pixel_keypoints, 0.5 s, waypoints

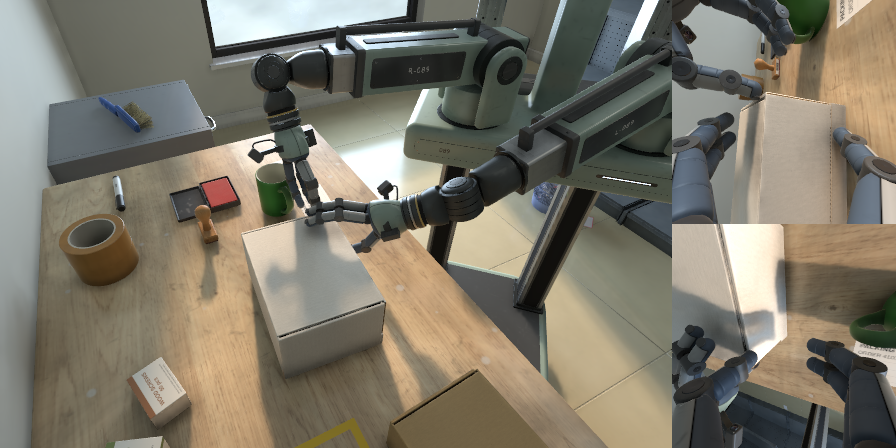R -52 -44 824, 26 91 33, -34 -23 91, 54, tips 0 -38 145, 12 33 146, -12 33 146. L -12 21 785, -90 25 34, 43 55 72, 109, tips 0 64 146, 12 -62 147, -12 -62 147. Camera 619, -1 -75 -67

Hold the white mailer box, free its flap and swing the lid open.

R456387507478479517470469501t500509501i500500500m500500500 L550488493505540496473482490t500500500i500500500m500500500
